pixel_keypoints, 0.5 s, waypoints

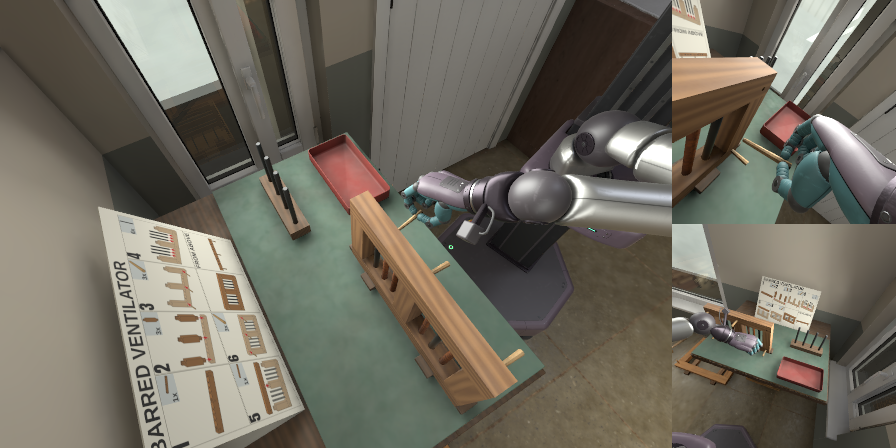R 160 -18 667, -20 45 87, -66 -72 23, 0, tips 18 35 106, 19 54 108, 7 45 64, -10 42 58, -21 41 52. Base. Camera 707, -6 -52 -85

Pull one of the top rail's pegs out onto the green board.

R609487620598544585589538586t500504499i501496498m500500500r500500500l500499500 B500500500
